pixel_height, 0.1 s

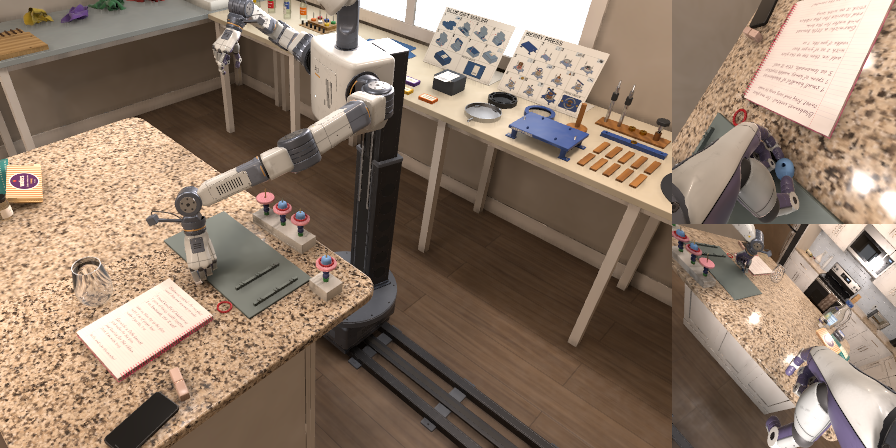R -363 792 1900, 0 100 0, -51 0 -86, 40, tips 15 9 117, 15 85 118, 6 43 74, -10 40 66, -21 39 60. L -360 1066 1113, -7 96 26, -30 -27 91, 13, tips 17 -26 106, 17 -65 108, 6 -44 74, -10 -40 66, -21 -39 60. Base. Camera 1072, 2 62 79, 100 -3 0

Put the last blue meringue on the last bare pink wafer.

R230069280500500500499t500500500i500500500m500500500l500500500 L197273006500500500498t501499499i501503498m500500497r500500497l500500497 B500500500
